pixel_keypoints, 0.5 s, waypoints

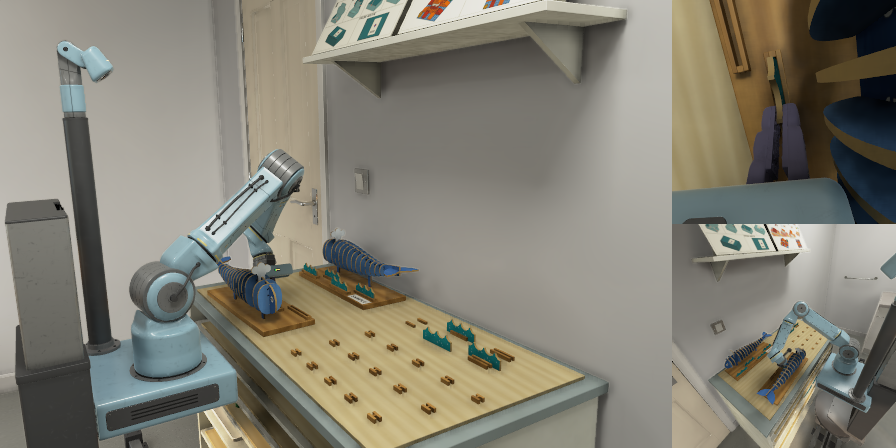R -187 210 1602, 25 93 -27, -85 8 -52, 5. Base. Camera 1362, -2 -98 -19

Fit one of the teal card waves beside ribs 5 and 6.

R426547503436604502432605505 B500500500
